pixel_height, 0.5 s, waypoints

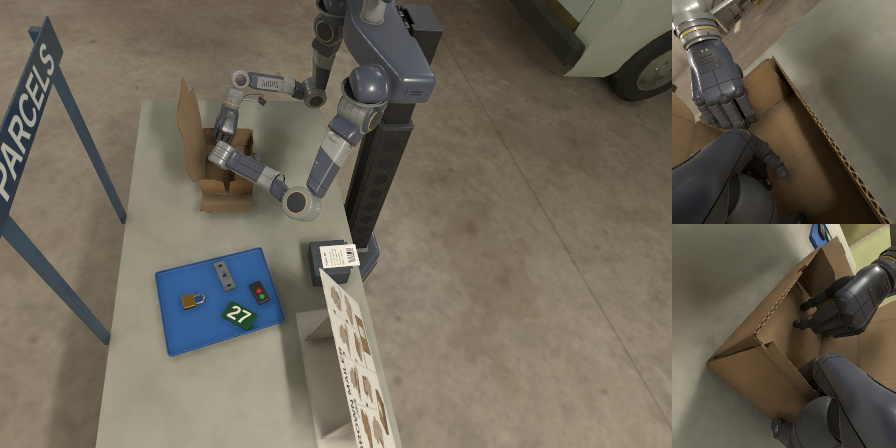R -262 1096 1138, -35 94 6, 9 9 -99, 7, tips 14 37 122, 21 59 123, 4 59 123, -12 59 120, -28 62 109. L -212 1101 979, 0 100 -1, 16 -1 -99, 25, tips 16 -16 124, 16 -69 124, 7 -43 73, -10 -40 64, -21 -39 58. Base. Camera 1117, 12 80 58, 99 -15 0

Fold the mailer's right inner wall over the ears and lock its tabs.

R222140023477491513493t507529486i499488495m500493497r500495498l500500500 L231175007501500500501t499497500i499494501m500500499r500500500l500500500 B499500500
